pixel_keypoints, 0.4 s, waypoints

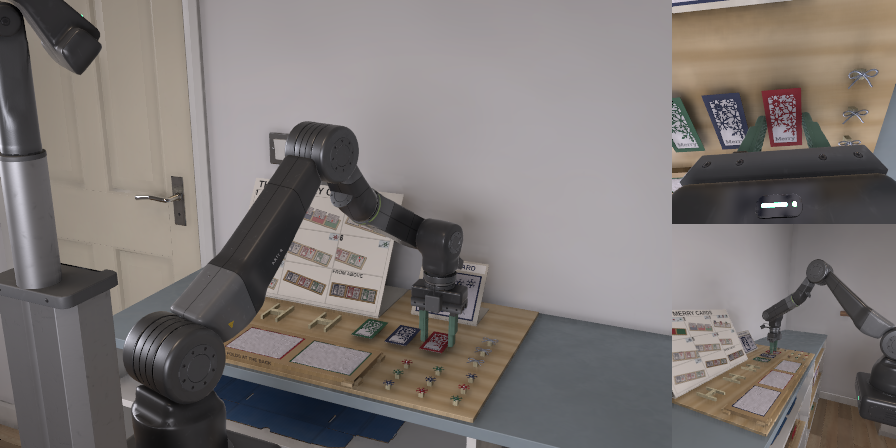R 219 244 1635, 1 95 30, 89 13 -43, 50. Base. Camera 756, -2 -95 -30

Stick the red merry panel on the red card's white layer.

R531565498517639497544647499 B500500500
